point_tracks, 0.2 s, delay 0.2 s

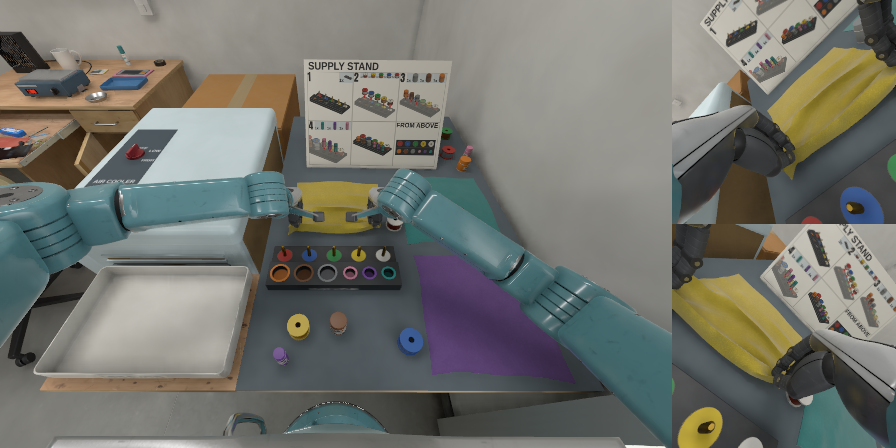R 97 -4 633, 0 63 77, 0 -77 63, 0, tips 16 46 122, 24 54 125, 4 54 124. L -99 -4 633, 0 63 77, 0 77 -63, 0, tips 16 -44 122, 21 -56 125, 4 -51 123. Base. Head 0 50. Camera 521, 0 -64 -77
0: (380.3, 185.7, 0.540)
1: (374.2, 224.7, 0.626)
2: (373.5, 218.5, 0.639)
3: (0.016, 0.046, 0.122)
4: (0.024, 0.054, 0.125)
5: (0.004, 0.054, 0.124)
10: (288.5, 185.8, 0.540)
11: (294.9, 224.7, 0.627)
12: (295.7, 218.5, 0.640)
13: (0.016, -0.044, 0.122)
14: (0.021, -0.056, 0.125)
15: (0.004, -0.051, 0.123)
base: (0.000, 0.000, 0.000)
head: (0.002, 0.879)

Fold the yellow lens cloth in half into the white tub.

0: (380.7, 182.9, 0.535)
1: (374.5, 222.6, 0.622)
2: (373.8, 216.4, 0.634)
3: (0.018, 0.063, 0.114)
4: (0.020, 0.039, 0.118)
5: (0.004, 0.048, 0.121)
10: (288.0, 183.0, 0.536)
11: (294.6, 222.6, 0.622)
12: (295.4, 216.4, 0.635)
13: (0.018, -0.062, 0.114)
14: (0.020, -0.039, 0.118)
15: (0.005, -0.046, 0.121)
head: (0.000, 0.879)
